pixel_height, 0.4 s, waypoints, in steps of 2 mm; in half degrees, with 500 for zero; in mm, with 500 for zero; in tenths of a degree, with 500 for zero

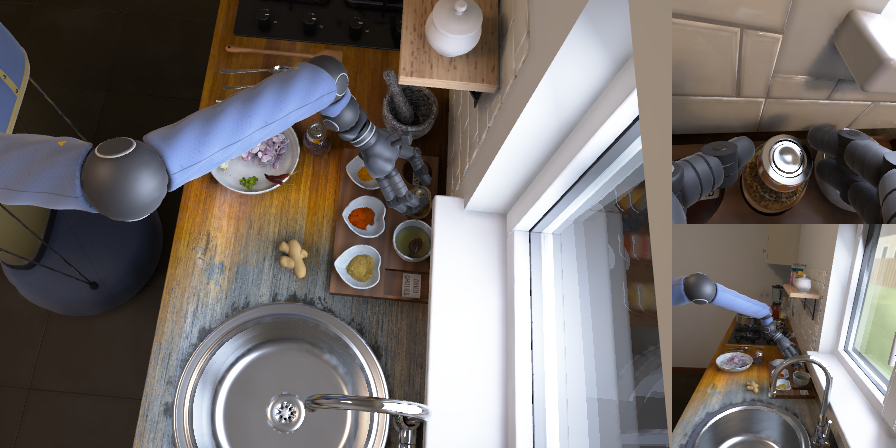R 212 1220 531, 68 63 -37, -30 -21 -93, 48, tips 0 -36 176, 15 29 177, -15 39 179. Base. Camera 2214, 2 94 35, 100 -2 0

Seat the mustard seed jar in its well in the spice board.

R420188501500500500507t500495500i500510501m500500499 B499500500
